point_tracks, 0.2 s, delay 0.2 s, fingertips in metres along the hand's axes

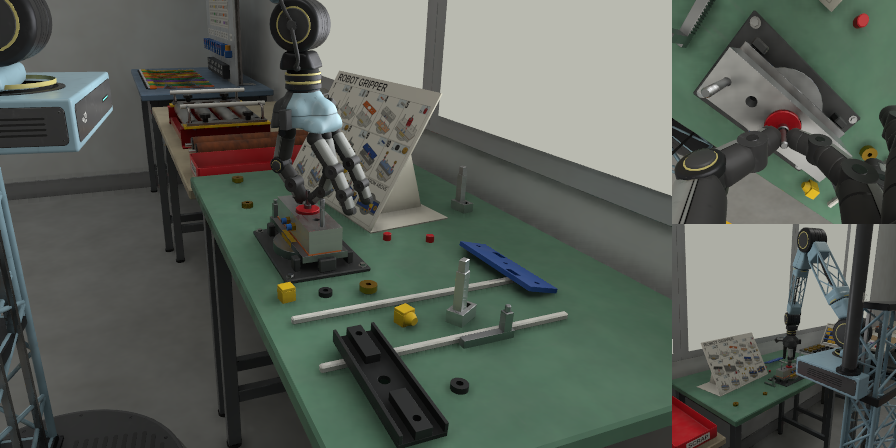R -50 -56 991, 2 94 35, 87 15 -46, 2, tips 0 -14 175, 30 100 175, 0 11 177, -30 98 175. Base. Camera 423, 1 -93 -36
0: (303.9, 122.6, 0.949)
1: (301.3, 190.1, 0.996)
2: (312.1, 191.7, 0.985)
3 thumb: (0.000, -0.014, 0.175)
4 index: (0.030, 0.100, 0.175)
5 middle: (0.000, 0.011, 0.177)
6 ring: (-0.030, 0.098, 0.175)
base: (0.000, 0.000, 0.000)

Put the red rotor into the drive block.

0: (303.8, 126.8, 0.950)
1: (301.9, 194.0, 0.997)
2: (311.6, 195.5, 0.987)
3 thumb: (0.000, -0.005, 0.171)
4 index: (0.030, 0.099, 0.175)
5 middle: (0.000, -0.004, 0.170)
6 ring: (-0.030, 0.099, 0.175)
